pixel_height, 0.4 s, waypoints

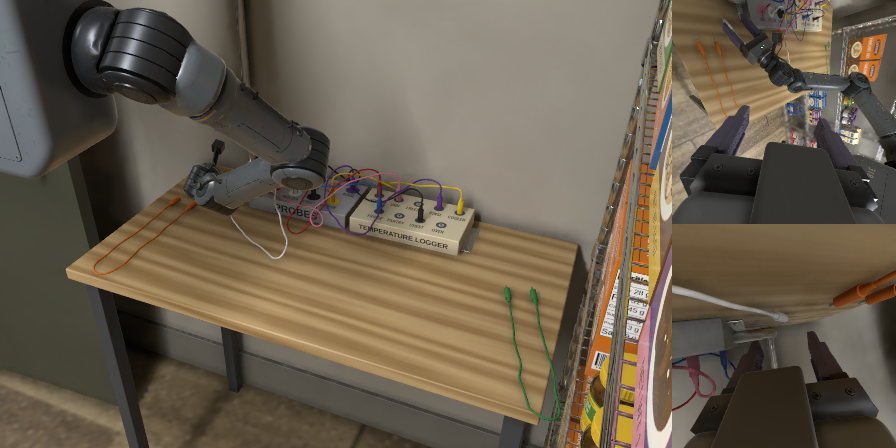R -284 792 1406, 3 50 87, -100 0 3, 64. L -492 472 1290, 68 68 -26, 48 -69 -55, 94. Base. Camera 844, 0 54 84, 100 0 0

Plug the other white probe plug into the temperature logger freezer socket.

R223187039500470500459 L098076373 B500500500
